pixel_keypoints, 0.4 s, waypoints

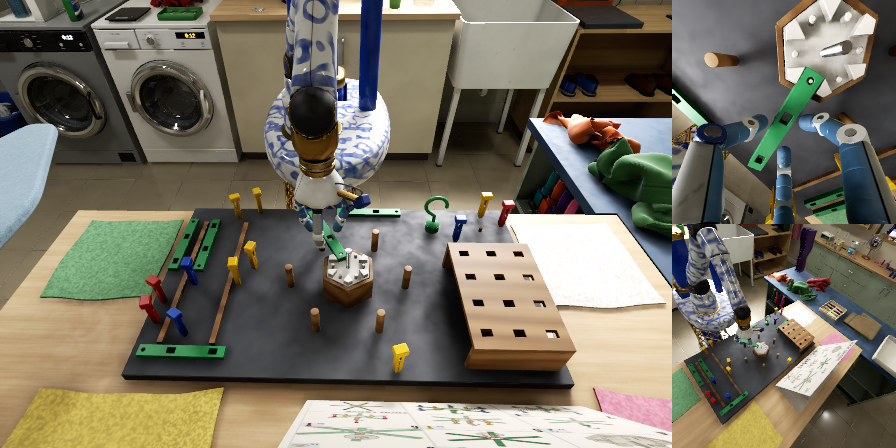R -26 14 749, 4 73 69, -90 32 -29, 42, tips 0 -29 146, 25 14 147, -25 15 146. Base. Camera 614, -1 -73 -69

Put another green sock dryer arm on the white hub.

R452414442479484452444504446t500495500i504503500m496502500 B500500500
